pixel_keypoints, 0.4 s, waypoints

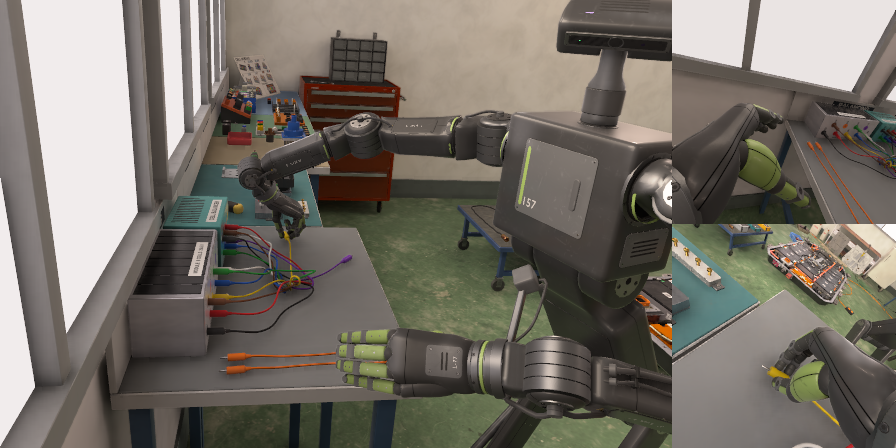R -138 26 1504, -11 86 50, 93 -9 36, 7, tips 16 38 125, 22 60 124, 4 61 124, -10 40 66, -21 39 60. L 66 163 730, -38 20 91, 92 18 34, 96, tips 15 12 123, 21 -106 124, 4 -106 125, -13 -107 122, -28 -104 102. Base. Camera 602, 6 -93 -36

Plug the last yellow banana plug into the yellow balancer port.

R446446492438503496445502495t502524490i499487495m500493496r500500499l500500499 L597683500 B500500500
